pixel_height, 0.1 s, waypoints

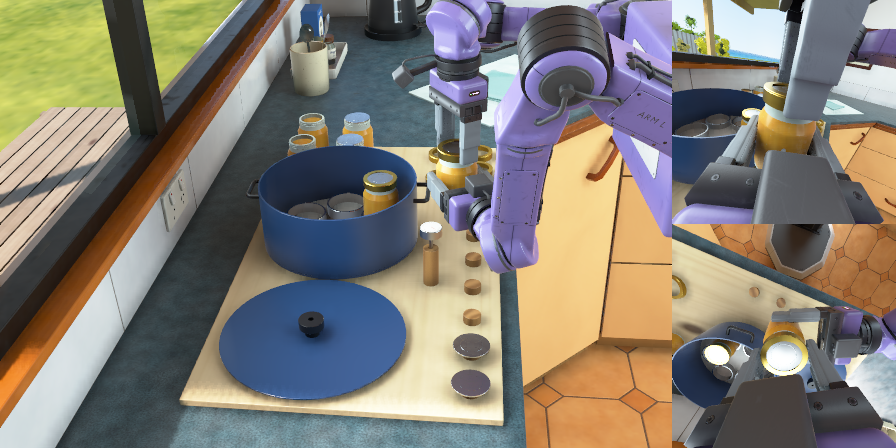R 156 573 1171, 0 100 -1, 39 0 -92, 61. L 154 632 1177, -25 0 97, 97 0 25, 67. Base. Camera 817, -3 51 86, 100 6 0

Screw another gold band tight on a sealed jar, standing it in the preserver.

R456146245500534500489 L454177187500500500488 B500500500
